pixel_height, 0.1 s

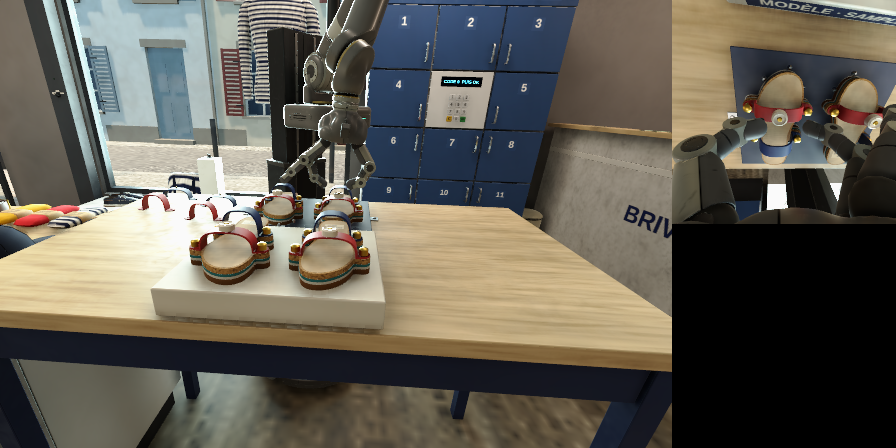R 8 183 740, -7 100 0, -100 -7 2, 45, tips 0 -33 160, 30 124 157, 0 34 165, -30 125 157. Base. Camera 284, 1 36 93, 100 -3 0

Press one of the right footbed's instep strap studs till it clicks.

R327179113500486501532t500483516i500500500m500516513r500499501 B500500500
